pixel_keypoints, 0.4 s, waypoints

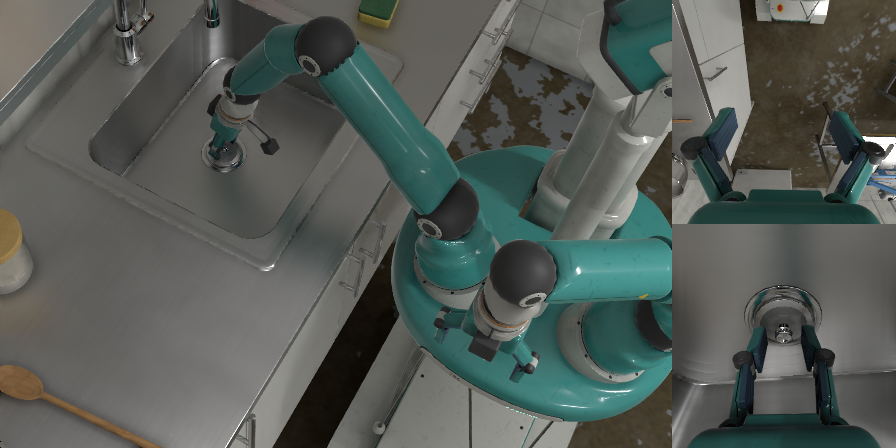R -222 -158 1921, -26 38 89, -56 69 -45, 38. L 185 170 1263, -8 50 86, 88 44 -17, 96. Camera 2367, 8 -50 -86

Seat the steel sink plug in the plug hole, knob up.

R402321464408341472375394460 L661636500
